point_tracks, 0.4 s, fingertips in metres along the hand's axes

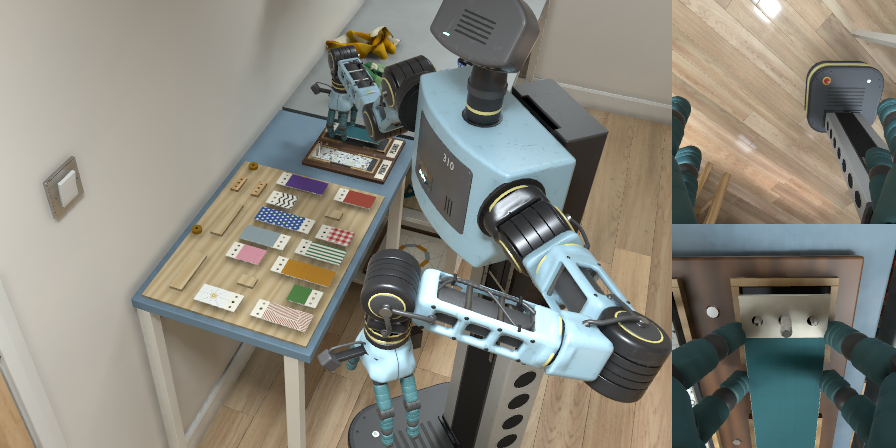R 17 -267 2159, -1 74 67, 36 -63 69, 45, tips 19 -30 131, 19 31 131, -19 31 131, -19 -30 131. L 63 237 1068, -1 74 67, -35 -63 69, 112, tips 19 66 131, 19 -66 131, -19 -66 131, -19 66 131. Base. Camera 1288, 2 -74 -67
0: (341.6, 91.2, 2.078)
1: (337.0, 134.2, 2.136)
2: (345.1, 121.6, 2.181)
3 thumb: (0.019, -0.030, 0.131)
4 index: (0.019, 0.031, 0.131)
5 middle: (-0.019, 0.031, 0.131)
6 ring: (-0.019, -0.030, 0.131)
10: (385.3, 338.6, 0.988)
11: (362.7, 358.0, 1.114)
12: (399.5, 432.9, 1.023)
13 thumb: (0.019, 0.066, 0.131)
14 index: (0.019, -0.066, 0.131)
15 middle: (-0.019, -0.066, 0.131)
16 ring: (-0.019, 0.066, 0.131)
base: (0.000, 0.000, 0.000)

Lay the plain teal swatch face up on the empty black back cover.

0: (341.6, 93.4, 2.082)
1: (336.7, 136.7, 2.139)
2: (345.4, 123.0, 2.187)
3 thumb: (0.019, -0.033, 0.131)
4 index: (0.019, 0.035, 0.131)
5 middle: (-0.019, 0.035, 0.131)
6 ring: (-0.019, -0.033, 0.131)
10: (385.4, 338.5, 0.988)
11: (362.6, 358.0, 1.114)
12: (399.5, 432.8, 1.023)
